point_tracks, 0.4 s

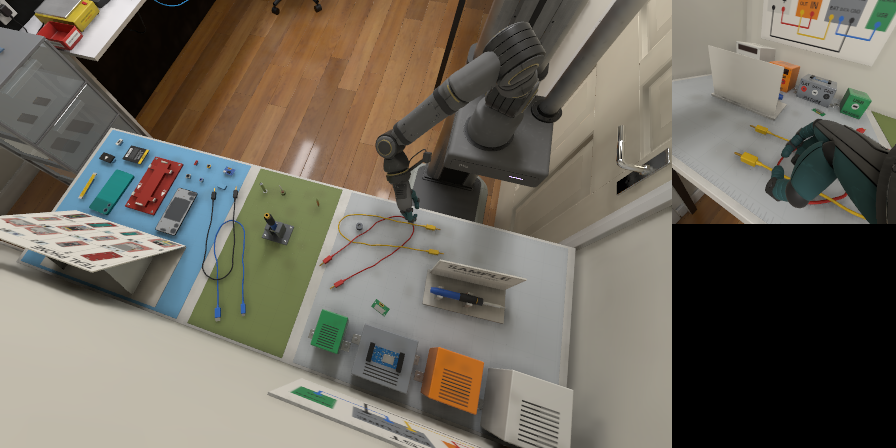R 231 -32 913, 57 43 70, -26 90 -34, 7, tips 15 25 91, 15 53 92, 5 37 63. Base. Camera 900, -7 -38 -92
0: (397.6, 191.0, 0.829)
1: (416.4, 207.7, 0.918)
2: (414.7, 216.1, 0.908)
3: (0.015, 0.025, 0.091)
4: (0.015, 0.053, 0.092)
5: (0.005, 0.037, 0.063)
base: (0.000, 0.000, 0.000)

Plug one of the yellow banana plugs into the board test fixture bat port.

0: (401.3, 201.0, 0.844)
1: (418.5, 216.0, 0.935)
2: (417.4, 224.3, 0.925)
3: (0.015, 0.025, 0.090)
